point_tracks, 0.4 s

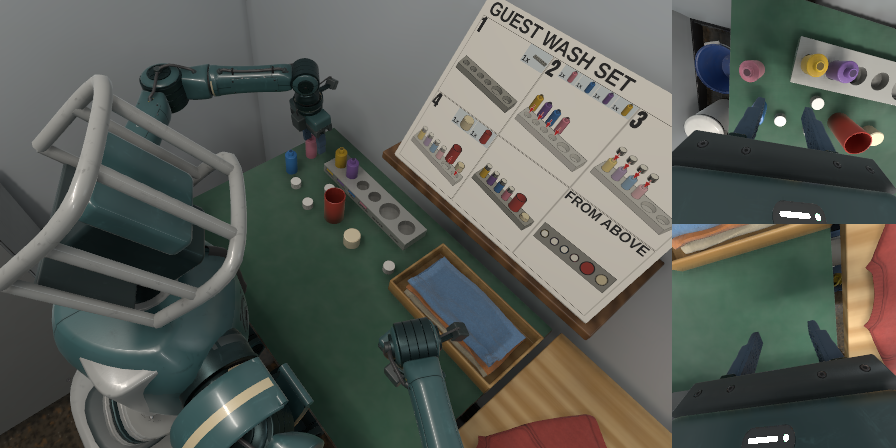R 131 270 820, 9 49 86, 61 66 -44, 64. L -56 -212 1164, 5 53 85, 60 66 -45, 52. Base. Camera 939, 4 -59 -81
0: (410.4, 355.8, 0.716)
1: (391.6, 353.4, 0.838)
2: (423.3, 390.5, 0.801)
10: (308.4, 106.1, 1.062)
11: (321.5, 149.2, 1.147)
12: (305.2, 132.9, 1.180)
base: (0.000, 0.000, 0.000)

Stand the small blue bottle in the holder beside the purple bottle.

0: (410.4, 355.7, 0.716)
1: (391.6, 353.3, 0.838)
2: (423.3, 390.5, 0.801)
10: (292.8, 106.0, 1.080)
11: (303.4, 150.2, 1.162)
12: (287.8, 134.1, 1.194)
